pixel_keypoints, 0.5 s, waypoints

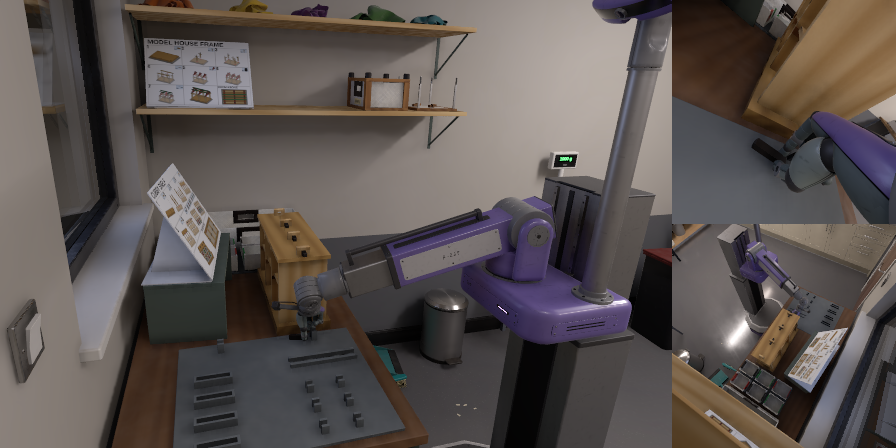R -93 331 1333, -3 95 31, 1 -31 95, 0, tips 15 41 121, 16 63 122, 6 36 84, -8 30 74, -17 31 66. Base. Camera 757, 3 -95 -31

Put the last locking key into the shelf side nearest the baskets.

R467589488468647487467642487t501515494i502486496m501498494r500498493l501500493
